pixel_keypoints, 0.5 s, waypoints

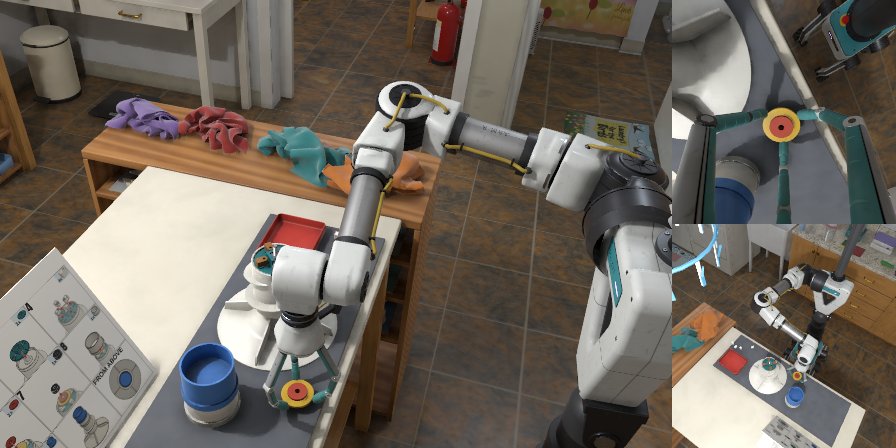R -64 300 1131, -3 77 63, 23 62 -75, 52, tips 0 -34 199, 26 15 199, -30 17 199. Base. Camera 979, 4 -77 -63

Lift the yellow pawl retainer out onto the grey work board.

R463685499460723502468780496t500495500i506503500m495503500 B500500500
